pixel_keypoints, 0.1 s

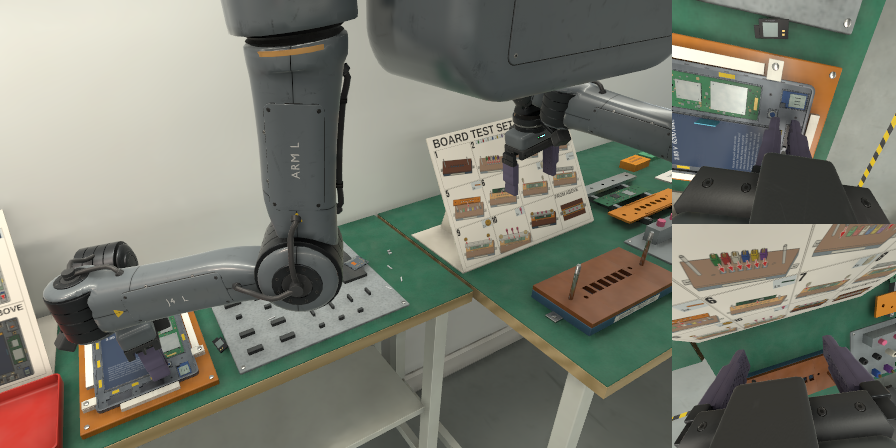R 415 -97 959, 23 79 57, 87 -43 24, 94. L -295 237 746, 15 84 53, 46 42 -78, 13. Base. Camera 587, -6 -87 -49

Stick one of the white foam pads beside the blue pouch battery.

R693354500 L295633500325723498321701503 B500500500
